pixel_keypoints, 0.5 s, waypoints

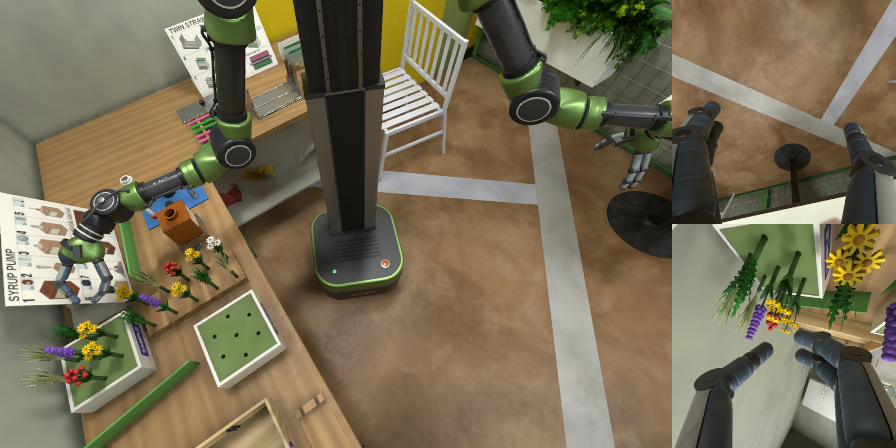R -623 183 766, 7 100 1, 90 -7 44, 22, tips 0 -20 145, 12 19 147, -12 19 147. L 809 -173 897, 8 50 86, -13 -85 50, 126, tips 0 75 145, 12 -74 147, -12 -74 147. Base. Camera 942, -8 -50 -86

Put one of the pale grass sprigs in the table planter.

R269501603275564639295554644t500500500i500500500m500500500 L806364500 B500500500
